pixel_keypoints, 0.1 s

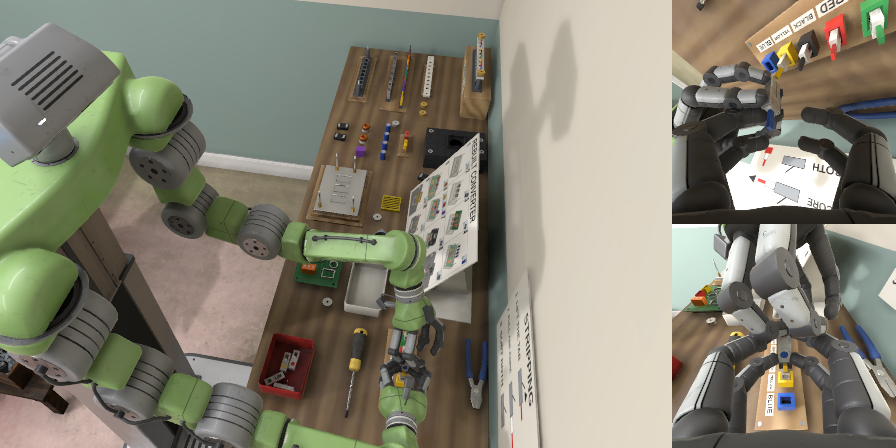R 151 306 1096, 17 -48 86, 98 15 -11, 10, tips 18 -13 145, 18 13 146, -18 13 146, -18 -13 145. L 183 291 1086, 20 94 29, 68 -34 65, 31, tips 18 24 131, 18 -23 127, -18 -24 130, -18 24 130. Base. Camera 1990, 0 -63 -78

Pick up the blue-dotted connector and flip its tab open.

R565772497564704496573707497t500522489i499467481m499467480r499532481 L570629511591694502575714499i500500503m500500500r500499500 B500500500
